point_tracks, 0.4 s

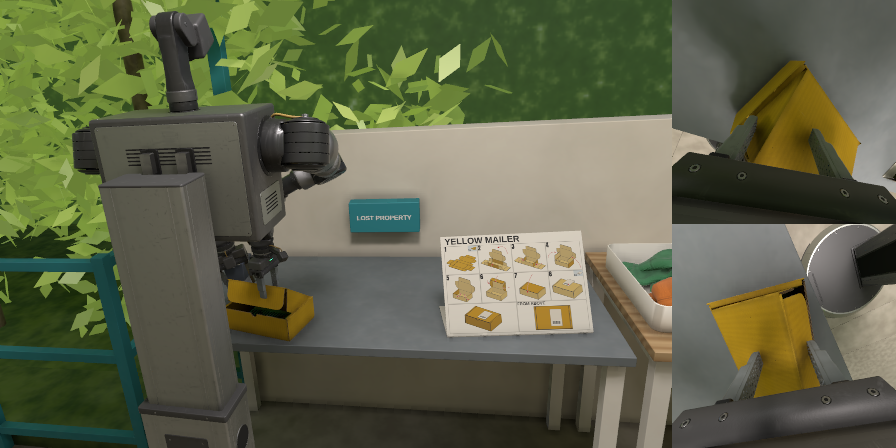R -208 203 1607, 10 92 37, -44 38 -82, 60. L -312 194 1691, 32 88 34, 93 -35 4, 70. Base. Camera 1624, -8 -94 -33
0: (262.9, 253.5, 1.563)
1: (275.4, 282.0, 1.640)
2: (261.4, 294.3, 1.574)
10: (225.9, 250.5, 1.649)
11: (253.2, 277.2, 1.692)
12: (227.3, 287.0, 1.689)
base: (0.000, 0.000, 0.000)

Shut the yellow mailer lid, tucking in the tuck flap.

0: (262.0, 258.1, 1.560)
1: (276.3, 283.5, 1.645)
2: (263.0, 298.0, 1.583)
10: (223.6, 247.3, 1.650)
11: (252.4, 273.4, 1.693)
12: (223.5, 284.4, 1.690)
